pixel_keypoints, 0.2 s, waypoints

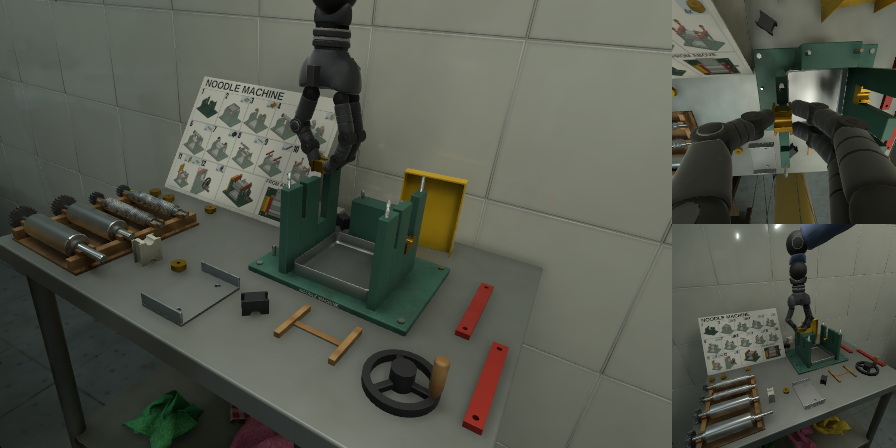R -19 -115 725, -7 91 40, 80 29 -53, 19, tips 0 -23 175, 15 17 178, -15 20 177. Camera 1193, 8 -91 -42

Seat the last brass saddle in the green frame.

R491299504483403499493407510t500515494i500487495m500490497
